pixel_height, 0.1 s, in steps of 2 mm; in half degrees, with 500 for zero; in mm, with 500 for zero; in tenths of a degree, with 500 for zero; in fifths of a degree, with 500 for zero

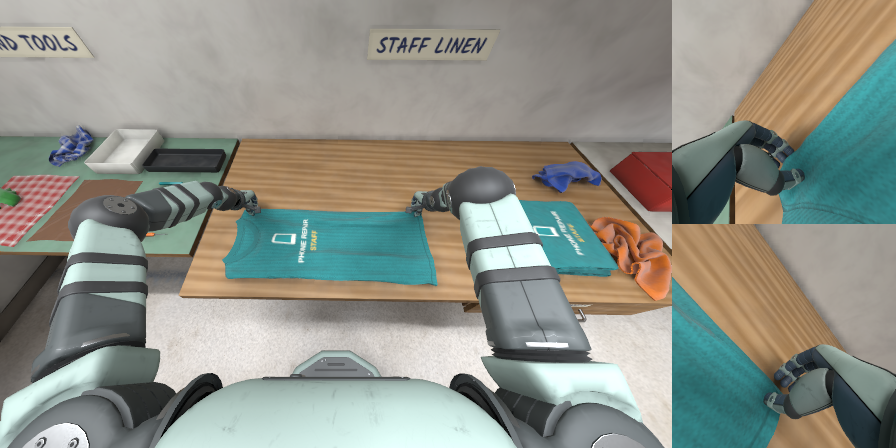R 291 665 520, 0 100 0, 2 0 100, 19, tips 12 24 105, 18 55 105, 3 55 105, -11 56 102. L -303 664 524, 0 100 1, -2 1 -100, 19, tips 13 -23 105, 18 -55 106, 4 -55 105, -10 -56 102. Base. Head 0 55. Camera 1490, 0 82 57, 100 0 0

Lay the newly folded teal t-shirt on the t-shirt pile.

R414209413500500500508t500495500i500505500m500505500r500504500 L253208413500500500506t500504500i500496500m500496500r500496500 B500500500
